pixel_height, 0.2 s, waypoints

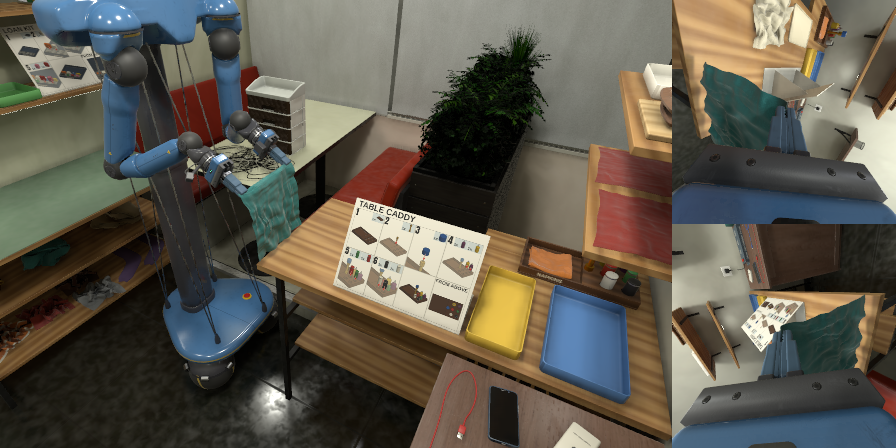R -282 622 1089, 75 52 -41, -46 85 25, 2. L -166 621 1302, 75 52 -41, 46 -85 -25, 2. Base. Camera 915, 1 56 83, 100 -2 0

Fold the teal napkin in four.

R235195270505501509498 L280166270505500509498 B500500500
